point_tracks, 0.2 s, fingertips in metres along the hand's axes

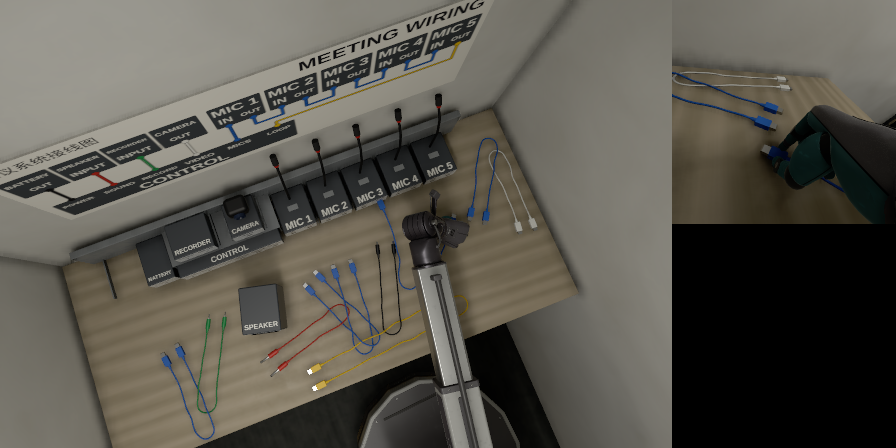R 340 -3 1409, 9 -16 98, 94 33 -4, 0, tips 15 37 120, 16 62 122, 7 32 71, -8 28 67, -17 29 61. Base. Camera 1404, 0 -18 -98
0: (457.2, 228.8, 1.291)
1: (447.5, 220.8, 1.410)
2: (454.0, 223.1, 1.409)
3 thumb: (0.015, 0.037, 0.120)
4 index: (0.016, 0.062, 0.122)
5 middle: (0.007, 0.032, 0.071)
6 ring: (-0.008, 0.028, 0.067)
7 little: (-0.017, 0.029, 0.061)
base: (0.000, 0.000, 0.000)

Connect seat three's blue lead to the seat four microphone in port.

0: (458.3, 228.0, 1.277)
1: (448.1, 220.0, 1.395)
2: (454.7, 222.2, 1.394)
3 thumb: (0.021, 0.063, 0.107)
4 index: (0.020, 0.035, 0.112)
5 middle: (0.007, 0.032, 0.070)
6 ring: (-0.008, 0.028, 0.064)
7 little: (-0.016, 0.029, 0.063)
